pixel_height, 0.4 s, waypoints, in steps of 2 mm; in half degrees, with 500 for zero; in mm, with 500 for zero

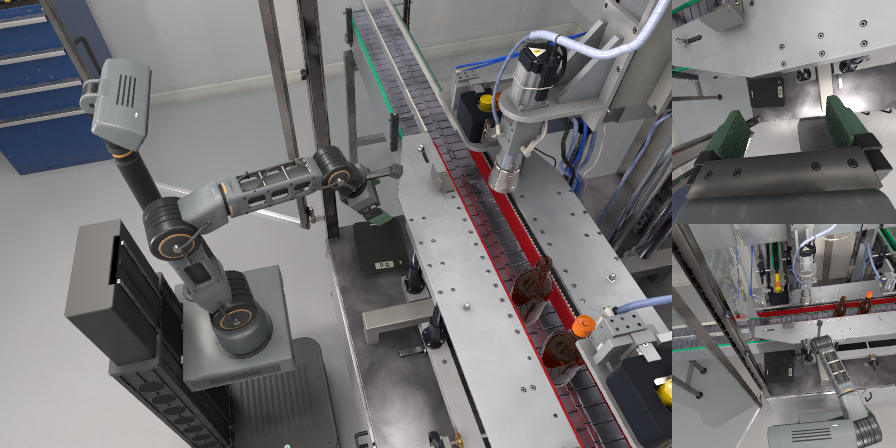R 42 870 756, 50 83 23, 20 15 -97, 94. Camera 2019, -5 78 62, 100 6 0

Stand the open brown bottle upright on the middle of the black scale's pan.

R413221576490503471500
